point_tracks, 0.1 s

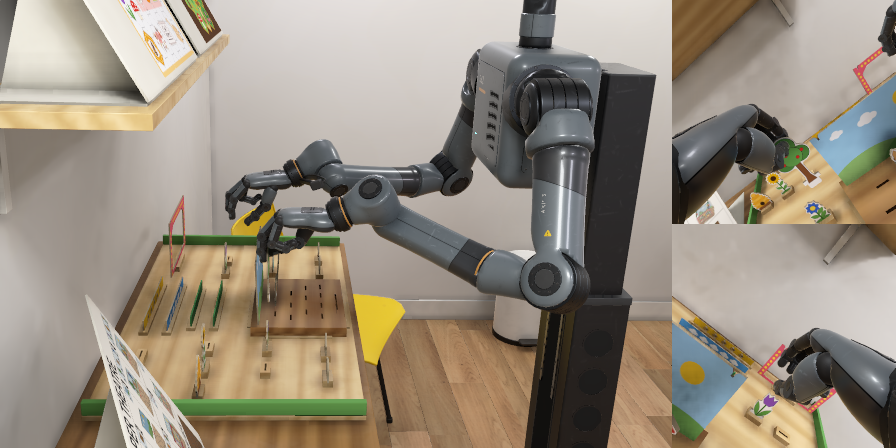R -207 -15 1745, -45 86 23, -88 -39 -26, 21, tips 17 36 123, 26 74 124, 6 73 124, -12 33 67. L -113 60 1445, -49 82 29, 87 48 12, 0, tips 21 -57 114, 25 -68 125, 6 -65 128, -12 -33 68. Base. Camera 704, 3 -95 -31
0: (266.2, 169.5, 1.718)
1: (251.6, 219.8, 1.751)
2: (235.0, 212.6, 1.740)
3: (0.017, 0.036, 0.123)
4: (0.026, 0.074, 0.124)
5: (0.006, 0.073, 0.124)
6: (-0.012, 0.033, 0.067)
10: (305.3, 201.7, 1.410)
11: (279.3, 257.5, 1.446)
12: (269.8, 252.5, 1.444)
13: (0.021, -0.057, 0.114)
14: (0.025, -0.068, 0.125)
15: (0.006, -0.065, 0.128)
16: (-0.012, -0.033, 0.068)
base: (0.000, 0.000, 0.000)

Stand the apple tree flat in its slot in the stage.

0: (255.7, 179.8, 1.745)
1: (242.2, 229.4, 1.778)
2: (225.7, 222.6, 1.767)
4: (0.026, 0.073, 0.124)
5: (0.006, 0.073, 0.125)
6: (-0.012, 0.033, 0.068)
10: (316.3, 203.6, 1.453)
11: (290.7, 257.7, 1.489)
12: (281.6, 252.8, 1.487)
13: (0.024, -0.073, 0.103)
14: (0.024, -0.056, 0.122)
15: (0.006, -0.055, 0.125)
